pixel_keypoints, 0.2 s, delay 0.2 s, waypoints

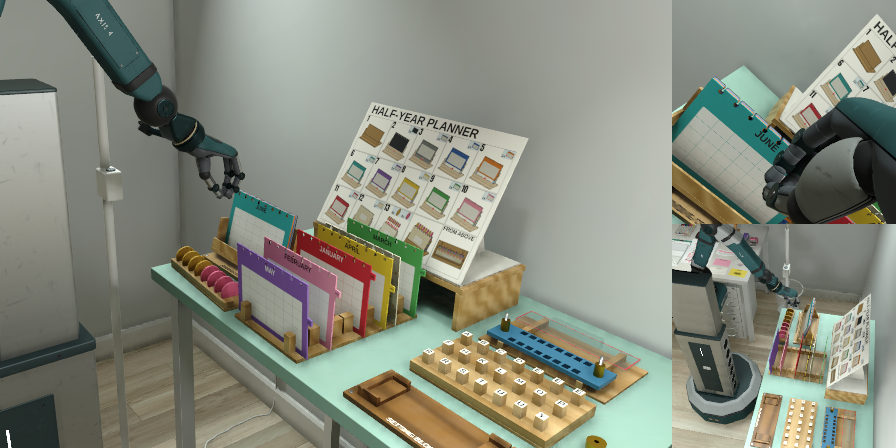R -231 -64 1322, 5 90 43, 76 -31 57, 0, tips 16 43 122, 21 55 124, 5 57 124. Base. Camera 603, 5 -94 -34

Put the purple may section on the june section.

R352375463351468459364462463t499492503i500503502m500500500 B499500500
